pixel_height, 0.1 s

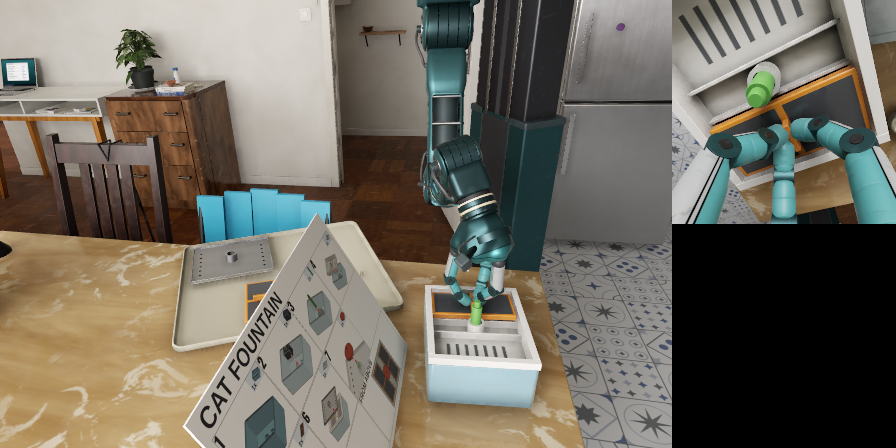R 214 491 654, 0 100 -1, -45 1 89, 3, tips 0 -4 151, 13 8 152, -8 5 149. Base. Camera 592, -3 46 89, 100 6 0

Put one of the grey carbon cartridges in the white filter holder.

R475299096500500500497t500509495i489492493m505497497 B500500500
